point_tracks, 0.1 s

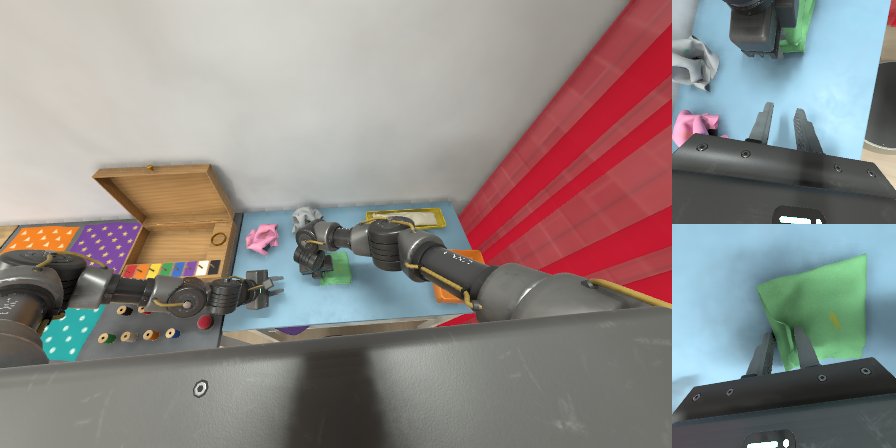R -56 182 863, 11 41 90, 99 -15 -5, 29. L -193 206 763, 47 9 88, 7 99 -14, 30. Base. Head -5 57. Camera 839, 0 -54 -84
0: (314.2, 262.3, 0.754)
1: (314.1, 271.1, 0.864)
2: (326.6, 269.3, 0.861)
10: (250.0, 289.3, 0.657)
11: (278.6, 291.0, 0.759)
12: (278.1, 276.0, 0.766)
base: (0.000, 0.000, 0.000)
head: (-0.085, 0.995)

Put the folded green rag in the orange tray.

0: (315.7, 262.2, 0.756)
1: (316.6, 270.8, 0.865)
2: (327.2, 269.2, 0.863)
10: (250.2, 289.2, 0.657)
11: (278.8, 290.9, 0.759)
12: (278.3, 275.9, 0.766)
head: (-0.083, 0.996)
